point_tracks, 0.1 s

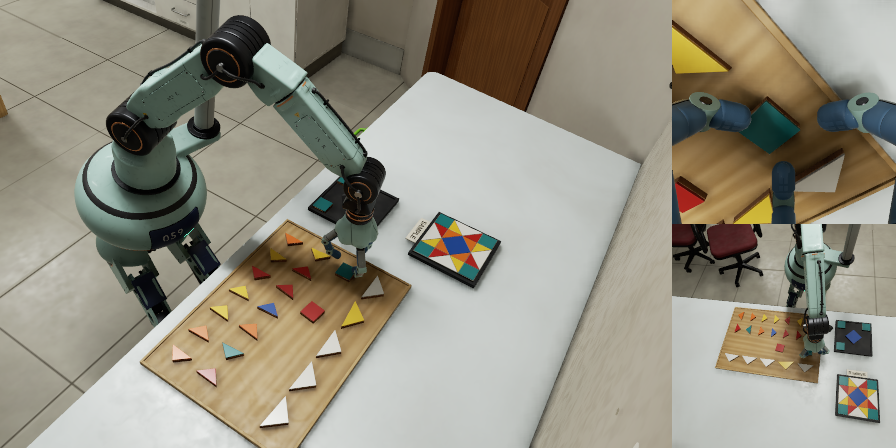R 36 86 1314, -9 69 72, 96 25 -12, 51, tips 0 -33 134, 29 17 134, -29 16 134. Base. Camera 1036, 8 -69 -72
0: (356.3, 224.3, 1.228)
1: (335.9, 255.8, 1.319)
2: (364.9, 263.6, 1.310)
3: (0.000, -0.033, 0.134)
4: (0.029, 0.017, 0.134)
5: (-0.029, 0.016, 0.134)
base: (0.000, 0.000, 0.000)

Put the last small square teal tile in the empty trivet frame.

0: (354.3, 231.6, 1.223)
1: (335.1, 260.5, 1.318)
2: (362.0, 272.7, 1.300)
4: (0.029, 0.016, 0.134)
5: (-0.029, 0.017, 0.134)
